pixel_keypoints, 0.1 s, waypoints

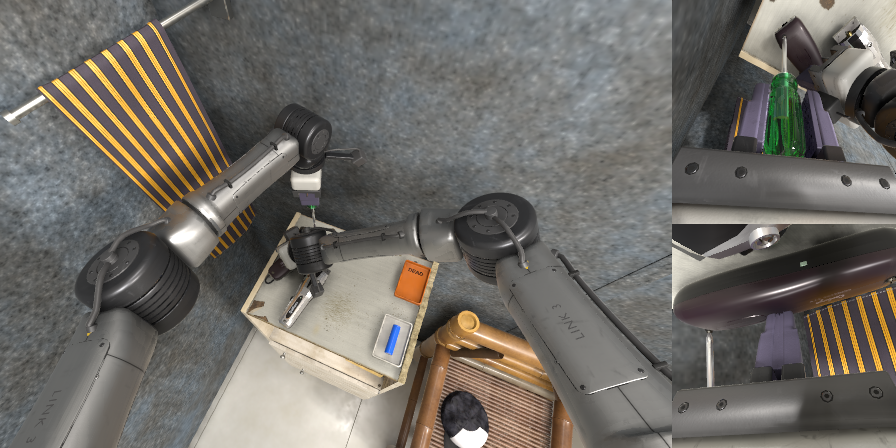R -104 53 795, -33 0 94, -82 50 -29, 0. L -54 -66 695, 0 51 86, -3 86 -51, 28. Base. Head -10 60. Camera 768, 0 -50 -87

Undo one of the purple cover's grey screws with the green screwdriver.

R469537504462528505452536502 L469398504474460515474449494 B500500500
